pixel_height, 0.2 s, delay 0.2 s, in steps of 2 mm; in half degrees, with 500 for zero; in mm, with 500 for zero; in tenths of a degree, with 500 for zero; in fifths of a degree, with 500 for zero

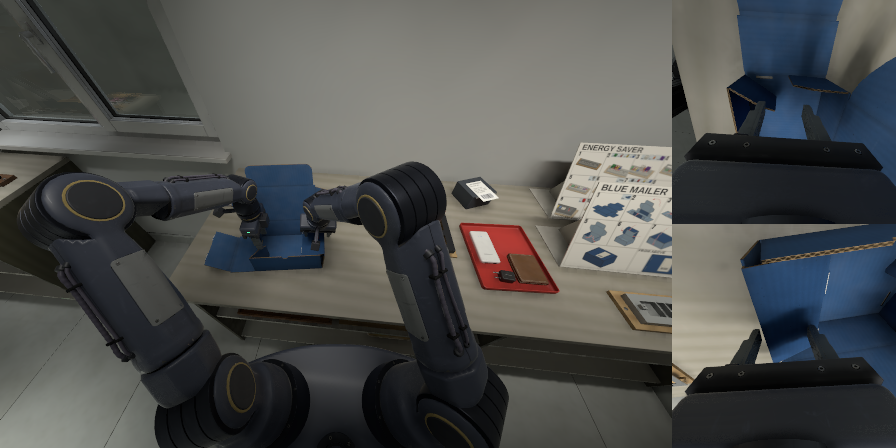R -65 629 481, -10 94 31, -99 -10 -4, 67. L -256 623 454, 0 100 0, -1 0 100, 53. Base. Head 0 50. Camera 1513, 0 77 64, 100 0 0

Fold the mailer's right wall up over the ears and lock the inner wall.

R317233441499500499488 L260238444501500500501 E500500
